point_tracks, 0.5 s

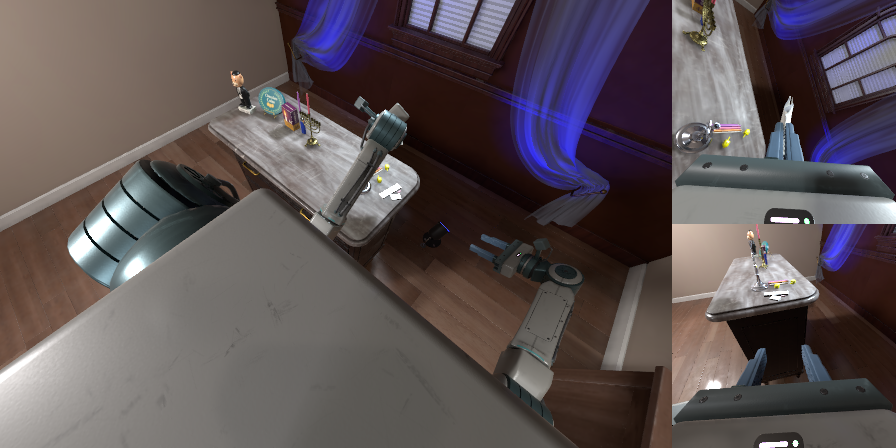R 467 63 744, -55 -40 74, 80 -52 31, 50. L 156 -311 701, 19 -48 86, 67 -57 -47, 2. Camera 1614, 0 -51 -86
0: (521.2, 261.7, 0.655)
1: (472.3, 248.3, 0.733)
2: (485.3, 236.5, 0.754)
10: (385.9, 126.2, 0.598)
11: (388.6, 118.7, 0.696)
12: (383.0, 124.3, 0.706)

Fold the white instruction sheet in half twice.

10: (364.9, 128.6, 0.573)
11: (366.5, 106.1, 0.647)
12: (359.4, 111.4, 0.658)
